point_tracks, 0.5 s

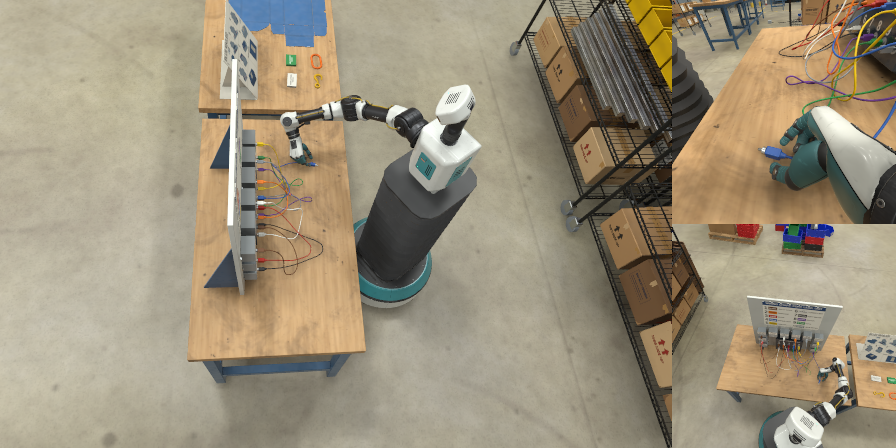R -129 -310 2335, 53 48 70, -18 87 -46, 16, tips 15 25 124, 15 69 126, 6 44 74, -10 41 66, -22 39 59. Base. Camera 1968, 12 -45 -88
0: (294.3, 145.3, 2.251)
1: (309.5, 156.9, 2.343)
2: (307.9, 162.9, 2.327)
3: (0.015, 0.025, 0.124)
4: (0.015, 0.069, 0.126)
5: (0.006, 0.044, 0.074)
6: (-0.010, 0.041, 0.066)
7: (-0.022, 0.039, 0.059)
base: (0.000, 0.000, 0.000)

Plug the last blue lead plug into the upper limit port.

0: (296.0, 147.3, 2.261)
1: (311.0, 158.9, 2.352)
2: (309.5, 164.7, 2.336)
3: (0.014, 0.025, 0.124)
4: (0.015, 0.069, 0.125)
5: (0.006, 0.044, 0.073)
7: (-0.021, 0.039, 0.059)
